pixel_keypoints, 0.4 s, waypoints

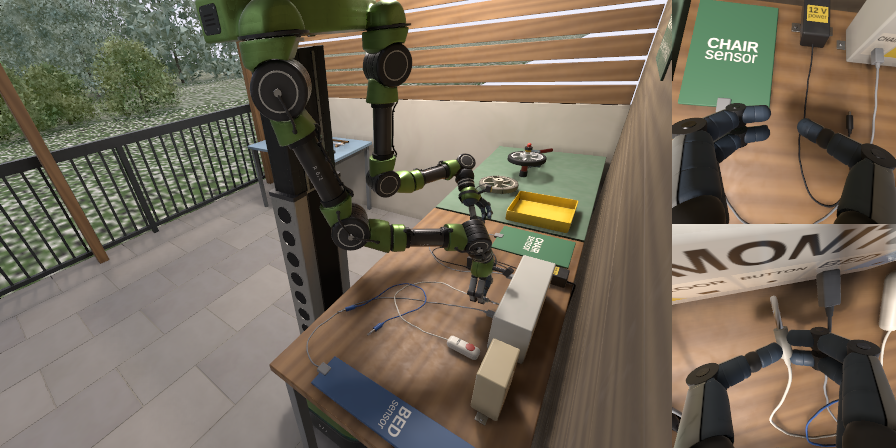R 449 234 978, 8 96 26, -70 25 -67, 5, tips 0 -10 127, 12 11 131, -12 12 131. L 571 -8 1208, 53 84 5, -63 44 -64, 26, tips 0 22 129, 12 -21 131, -12 -21 130. Base. Camera 1574, -9 -86 -50

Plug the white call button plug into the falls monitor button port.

R653560487652614484650617490t500512493i500487492m500487492 L632456500645500497650491503t500500500i500499500m500499500 B500500500
